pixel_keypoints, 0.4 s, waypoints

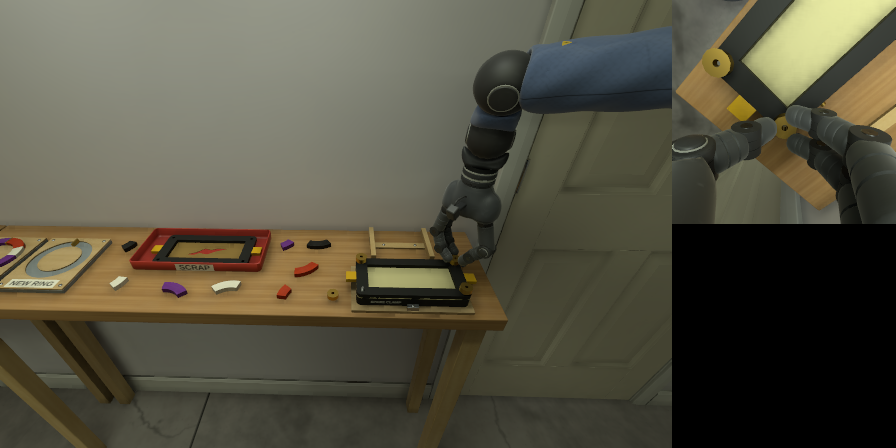R 263 66 707, 0 82 57, -65 -44 62, 8, tips 0 -19 175, 15 11 176, -15 14 178. Base. Head 2 35. Camera 1413, 0 -82 -58

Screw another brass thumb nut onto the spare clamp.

R633468492627544490613533497t500496500i500504500m500504500 B500500500 E500500
